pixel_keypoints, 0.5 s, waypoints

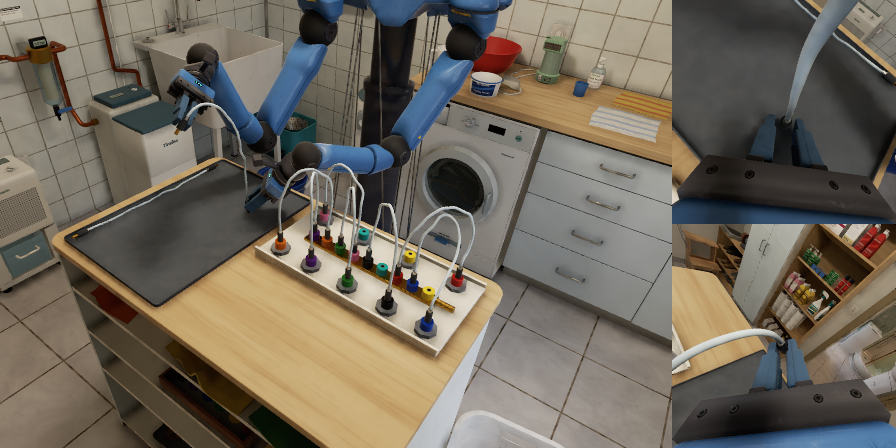R -345 -231 1098, -5 83 -56, -69 -44 -58, 13. L -237 -59 1368, -72 52 46, 1 -65 76, 26. Base. Camera 820, 5 -80 -60

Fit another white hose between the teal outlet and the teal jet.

R358293500350349496342341503 L443431501415464493415471507 B500500499
